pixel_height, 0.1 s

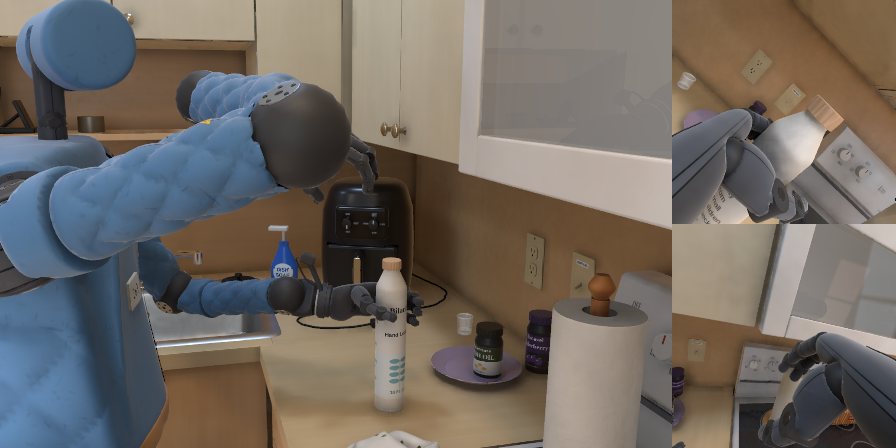R 8 118 874, 44 84 32, 89 -36 -27, 64, tips 17 6 124, 27 87 125, 6 87 125, -16 88 121. L 120 374 1067, 72 14 -68, -69 0 -73, 59, tips 17 -10 124, 27 -84 124, 6 -86 124, -16 -86 121. Camera 570, 0 20 98, 100 0 0

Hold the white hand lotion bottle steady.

R341182452500500500501t500500500i500500500m500500500r500500500 L403311195500500500502t500502500i500498500m500501500r500500500
